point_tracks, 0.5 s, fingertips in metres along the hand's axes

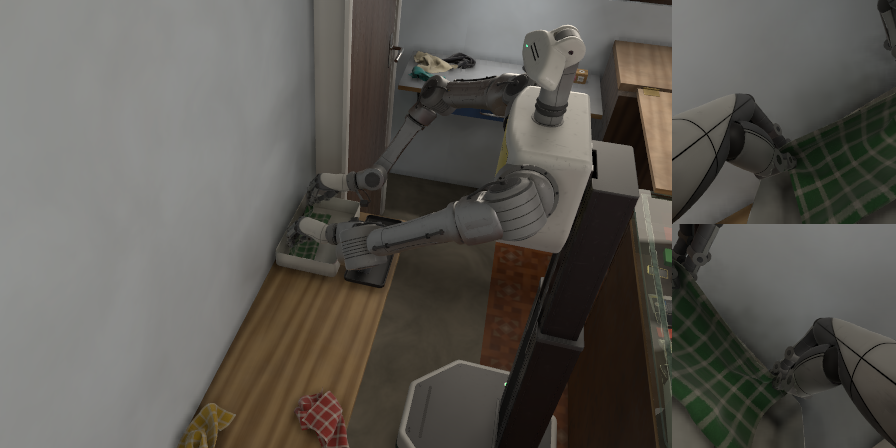R -80 -80 2045, -56 50 66, -82 -40 -40, 0, tips 18 46 135, 29 52 135, 7 52 137, -12 51 131. L -130 48 1905, -54 46 71, 78 59 21, 0, tips 17 -42 135, 25 -52 135, 7 -51 134, -11 -52 131. Base. Camera 1371, 1 -75 -66
0: (331.2, 180.2, 1.966)
1: (313.9, 200.6, 2.049)
2: (309.0, 198.2, 2.041)
3 thumb: (0.018, 0.046, 0.135)
4 index: (0.029, 0.052, 0.135)
5 middle: (0.007, 0.052, 0.137)
6 ring: (-0.012, 0.051, 0.131)
10: (313.4, 220.8, 1.820)
11: (296.5, 240.1, 1.907)
12: (291.5, 236.4, 1.903)
13 thumb: (0.017, -0.042, 0.135)
14 index: (0.025, -0.052, 0.135)
15 middle: (0.007, -0.051, 0.134)
16 ring: (-0.011, -0.052, 0.131)
base: (0.000, 0.000, 0.000)

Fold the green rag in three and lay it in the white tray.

0: (331.4, 181.0, 1.967)
1: (313.7, 201.2, 2.049)
2: (308.8, 198.7, 2.041)
3 thumb: (0.021, 0.073, 0.123)
4 index: (0.021, 0.038, 0.129)
5 middle: (0.006, 0.043, 0.132)
10: (313.6, 221.5, 1.822)
11: (296.2, 240.5, 1.908)
12: (291.3, 236.8, 1.904)
13 thumb: (0.021, -0.070, 0.123)
14 index: (0.021, -0.038, 0.128)
15 middle: (0.006, -0.043, 0.131)
16 ring: (-0.012, -0.052, 0.131)
